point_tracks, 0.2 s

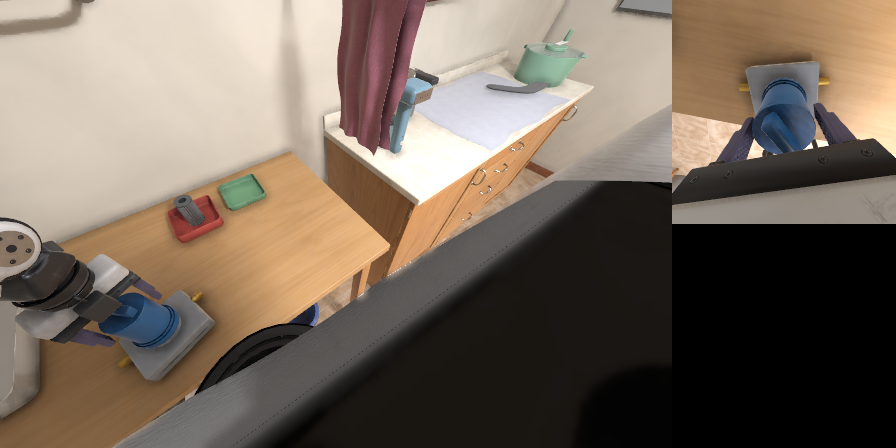R -371 165 405, 0 62 78, 45 -70 55, 80. Base. Camera 562, 0 -62 -79
0: (68.0, 288.5, 0.311)
1: (101.2, 341.9, 0.378)
2: (154.7, 290.5, 0.433)
base: (0.000, 0.000, 0.000)

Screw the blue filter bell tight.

0: (68.0, 288.3, 0.311)
1: (113.8, 345.5, 0.374)
2: (144.0, 287.7, 0.436)
